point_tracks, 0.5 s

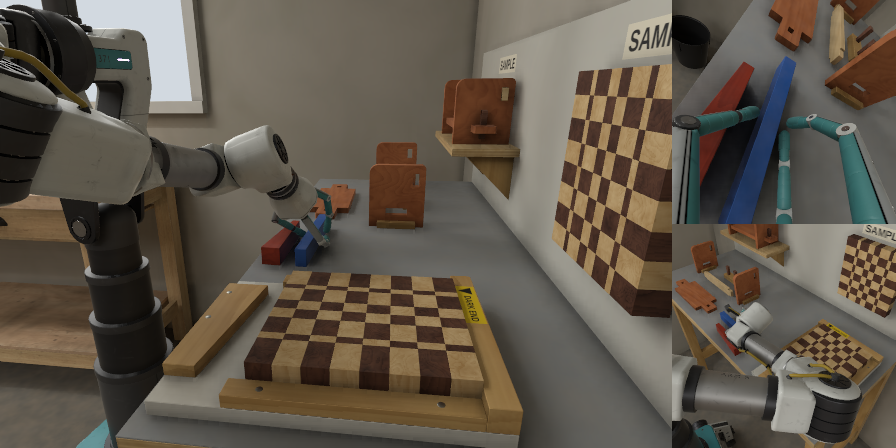R -28 20 875, 30 42 86, 95 -3 -32, 30, tips 0 -42 200, 10 5 200, -9 6 200. Camera 324, -1 -95 -31
0: (300.6, 206.8, 0.772)
1: (310.7, 232.7, 0.883)
2: (333.0, 232.0, 0.867)
3: (0.000, -0.042, 0.200)
4: (0.010, 0.005, 0.200)
5: (-0.009, 0.006, 0.200)

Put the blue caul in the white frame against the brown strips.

0: (300.7, 206.9, 0.772)
1: (313.7, 232.8, 0.880)
2: (330.2, 232.3, 0.869)
3: (0.000, -0.037, 0.200)
4: (0.004, 0.002, 0.199)
5: (-0.004, 0.003, 0.200)
